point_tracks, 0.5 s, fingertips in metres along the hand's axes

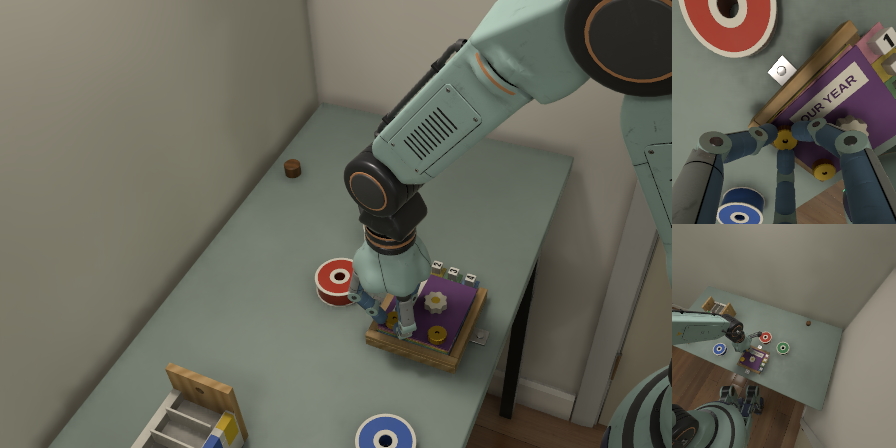R 76 122 964, 8 71 70, 97 10 -21, 18, tips 0 -16 146, 16 7 146, -14 10 145. Base. Camera 816, -8 -71 -70
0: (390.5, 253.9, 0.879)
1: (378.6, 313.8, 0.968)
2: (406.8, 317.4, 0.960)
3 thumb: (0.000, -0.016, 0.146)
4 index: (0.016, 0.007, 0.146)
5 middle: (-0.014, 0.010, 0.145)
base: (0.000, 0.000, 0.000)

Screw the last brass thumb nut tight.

0: (390.4, 251.6, 0.876)
1: (375.7, 312.8, 0.964)
2: (409.4, 314.6, 0.957)
3 thumb: (0.000, -0.020, 0.146)
4 index: (0.020, 0.009, 0.146)
5 middle: (-0.017, 0.012, 0.146)
